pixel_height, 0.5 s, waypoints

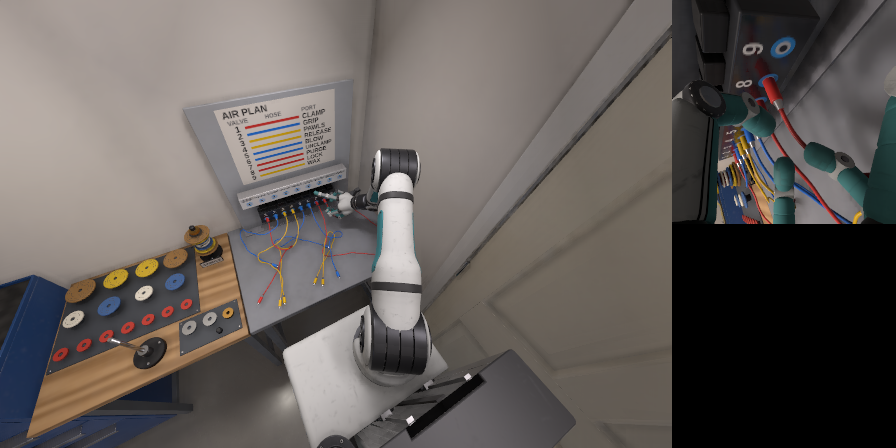R -30 783 775, -75 52 41, -8 55 -83, 32, tips 0 -24 133, 112 -37 130, 15 20 132, -13 19 133, -108 -35 133. Base. Camera 880, 0 77 64, 100 0 0

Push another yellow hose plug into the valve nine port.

R331216116518456474501t500500500i501500499m500500500r500501500l496499496 B500500500
